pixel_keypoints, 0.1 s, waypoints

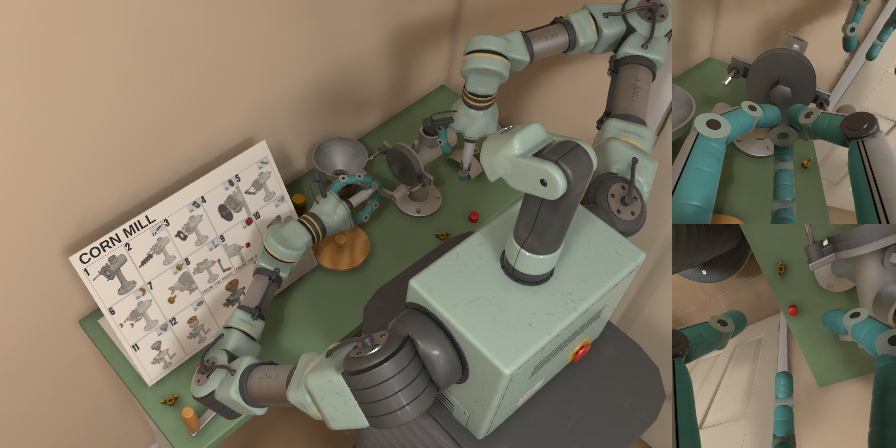R 251 -127 1355, 0 62 78, 21 -77 61, 68, tips 0 -42 146, 37 21 146, -36 21 147. L 73 -77 1407, 74 -52 43, 42 -13 -90, 15, tips 0 11 144, 10 -6 144, -21 -12 147. Base. Camera 1227, 0 -62 -79

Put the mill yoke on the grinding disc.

R638332500625427499631376501t500500500i500500500m499499500 L492485498538440506533441495t498496498i487499494m526514486 B500500500
